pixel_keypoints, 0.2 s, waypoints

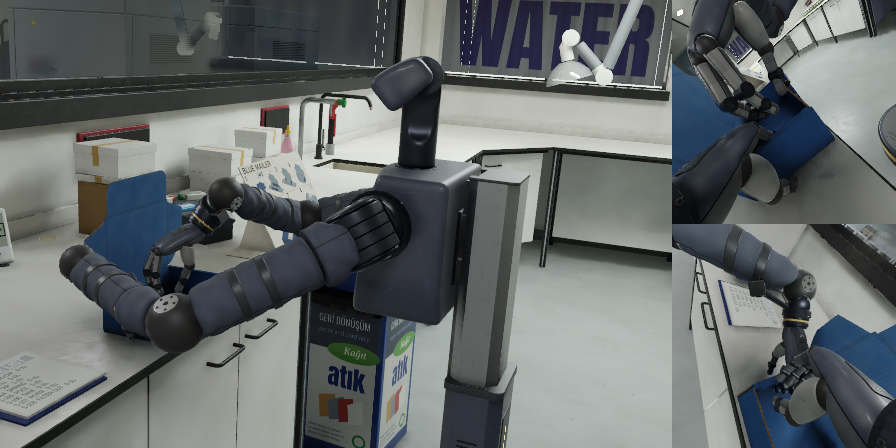R -340 130 1549, -11 97 22, -93 -2 -36, 23, tips 15 31 124, 23 67 127, 3 71 127, -14 70 123, -30 72 111. L -410 214 1562, 3 91 41, -43 38 -81, 27, tips 15 -26 124, 21 -67 125, 4 -67 125, -12 -68 121, -28 -70 109. Base. Camera 622, 6 -97 -23

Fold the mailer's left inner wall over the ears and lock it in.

R344496537358576541325579532t500483501i499512498m501509498r500509498l502509499 L295574501295660499311641502t500500500i500500500m500500500r500500500l500500500 B500500500
